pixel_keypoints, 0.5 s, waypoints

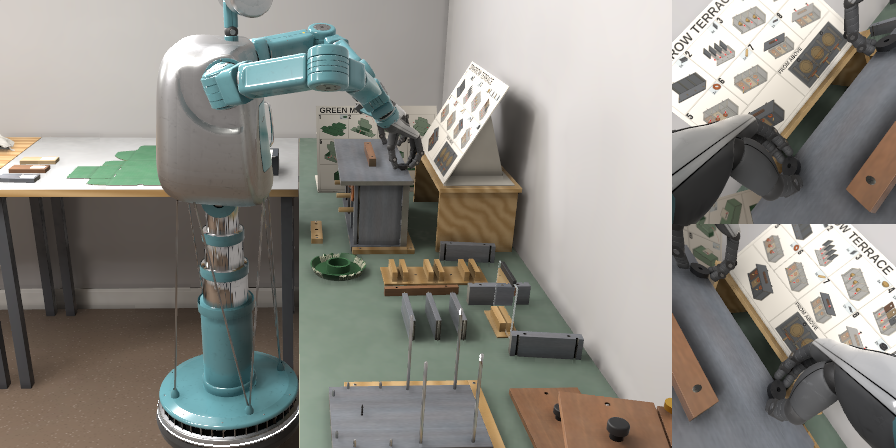R 184 -165 1992, -2 94 35, 93 -11 34, 28, tips 15 25 124, 24 68 125, 7 68 125. L 172 -255 2222, -2 93 37, -99 -8 15, 28, tips 15 -25 124, 24 -68 125, 6 -68 125. Base. Camera 788, 2 -93 -36

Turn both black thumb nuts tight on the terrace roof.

R568344500563411496569406504t500500500i500500500m500500500 L557317500550376494560373506t500500500i501501500m501500500
